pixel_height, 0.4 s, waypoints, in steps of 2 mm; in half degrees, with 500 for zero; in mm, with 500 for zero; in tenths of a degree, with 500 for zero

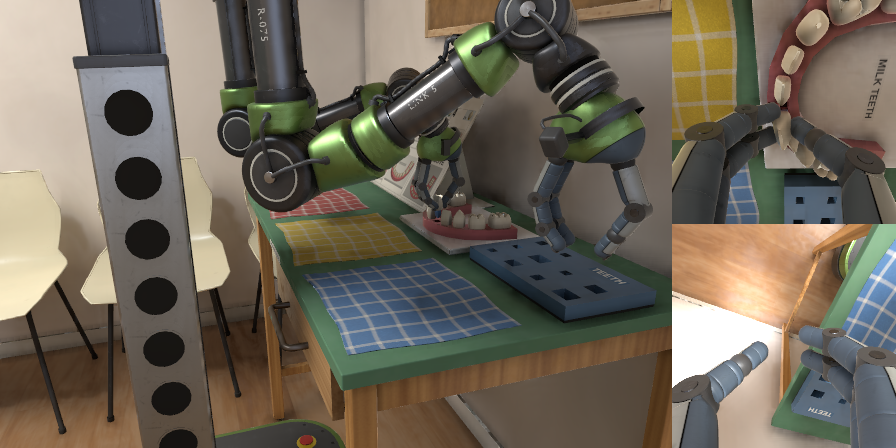R 259 194 533, 0 100 0, -67 0 75, 27, tips 0 -22 145, 12 21 146, -12 22 146. L 201 286 1046, 0 100 0, 98 0 17, 6, tips 0 12 145, 12 -12 146, -12 -11 147. Base. Camera 1147, -1 30 95, 100 4 0

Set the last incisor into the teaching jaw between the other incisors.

R582238476500500500499t500500500m500500500 L436208422499501500494t500492497i500507497m500508496 B500500500
